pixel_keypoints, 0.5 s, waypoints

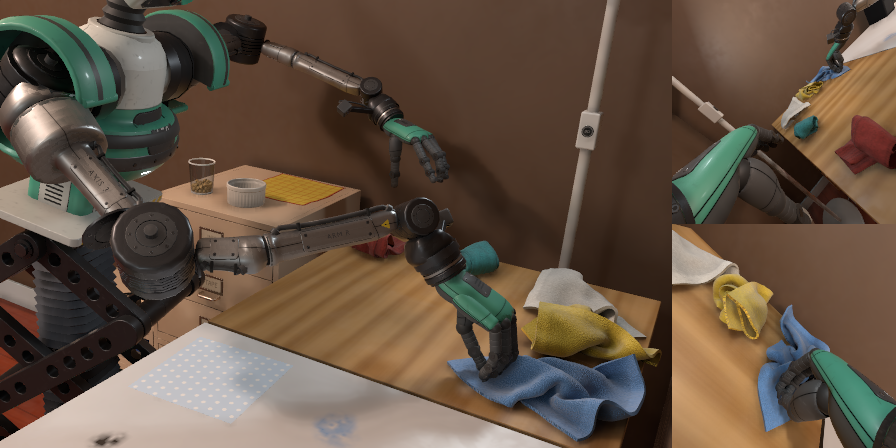R 197 189 951, -3 95 31, 93 14 -34, 0, tips 15 49 120, 21 57 124, 4 57 123, -13 56 122, -27 58 109. L 162 -92 1443, 16 99 7, -63 5 78, 96, tips 15 13 123, 21 -105 124, 4 -106 125, -13 -107 121, -27 -101 104. Base. Camera 670, 7 -94 -33

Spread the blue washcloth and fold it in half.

R652569495635689495651693495t502509496i500492497m500497499r500498500l500498500 L568346500t500500500i500499500m500501500r500500500l499497498 B500500500
